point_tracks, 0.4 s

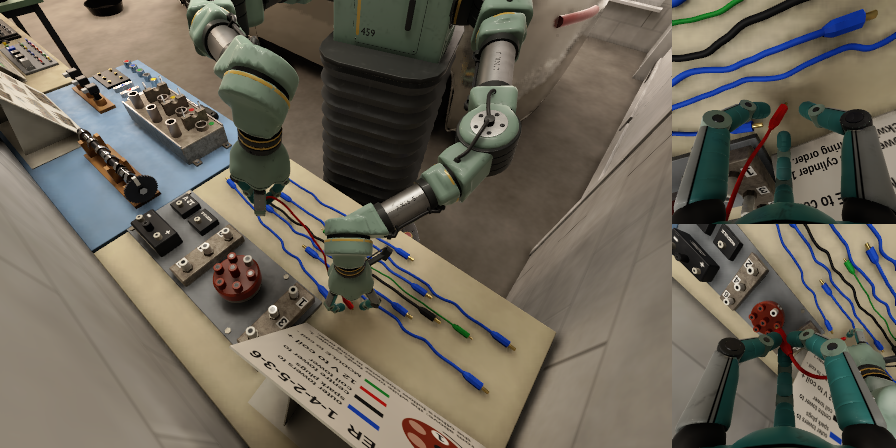R -137 -42 572, -20 51 84, 89 45 -7, 7, tips 0 -11 145, 11 6 146, -9 7 145. L 35 171 708, 6 63 78, 88 33 -33, 38, tips 0 28 145, 23 -13 145, -23 -13 145. Base. Camera 1535, 2 -60 -80
0: (259.3, 154.4, 0.472)
1: (253.1, 196.7, 0.573)
2: (266.2, 203.4, 0.571)
3: (0.000, -0.011, 0.145)
4: (0.011, 0.006, 0.146)
5: (-0.009, 0.007, 0.145)
10: (349.1, 272.2, 0.615)
11: (362.0, 304.5, 0.698)
12: (339.0, 294.0, 0.717)
13: (0.000, 0.028, 0.145)
14: (0.023, -0.013, 0.145)
15: (-0.023, -0.013, 0.145)
base: (0.000, 0.000, 0.000)

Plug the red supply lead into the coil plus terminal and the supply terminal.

0: (259.1, 154.2, 0.472)
1: (253.7, 196.9, 0.573)
2: (265.3, 202.8, 0.572)
3: (0.000, 0.004, 0.135)
4: (-0.013, -0.005, 0.130)
5: (0.013, -0.003, 0.130)
10: (344.3, 273.2, 0.626)
11: (358.6, 305.5, 0.709)
12: (333.7, 294.0, 0.730)
13: (0.000, 0.030, 0.147)
14: (0.026, -0.015, 0.147)
15: (-0.026, -0.015, 0.147)
